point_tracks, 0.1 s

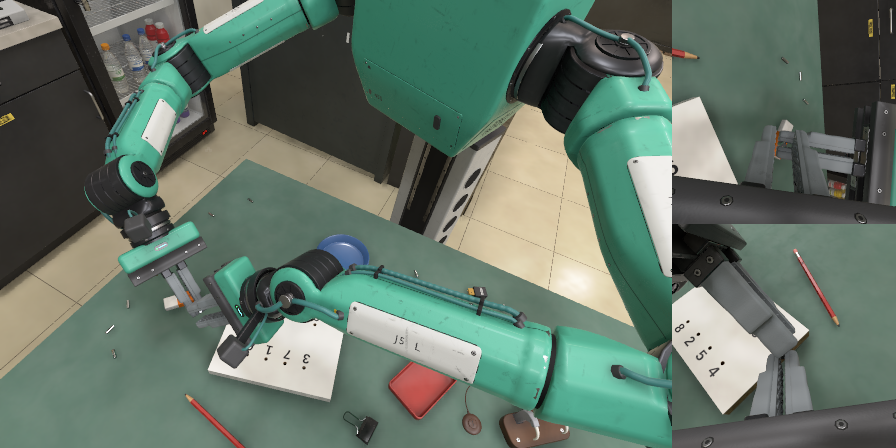R -218 128 564, 43 88 20, -75 47 -47, 4. L -200 133 540, -81 29 51, -44 -87 -20, 16. Base. Camera 621, 8 -64 -77
0: (154.0, 237.7, 0.540)
1: (202.0, 300.5, 0.569)
2: (187.8, 309.4, 0.558)
10: (256.7, 297.3, 0.478)
11: (194.5, 302.5, 0.536)
12: (206.9, 322.2, 0.543)
base: (0.000, 0.000, 0.000)

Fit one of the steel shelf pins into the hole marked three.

0: (153.9, 237.7, 0.540)
1: (200.9, 301.1, 0.568)
2: (188.7, 308.7, 0.559)
10: (257.0, 297.7, 0.479)
11: (197.7, 307.2, 0.538)
12: (204.6, 318.3, 0.542)
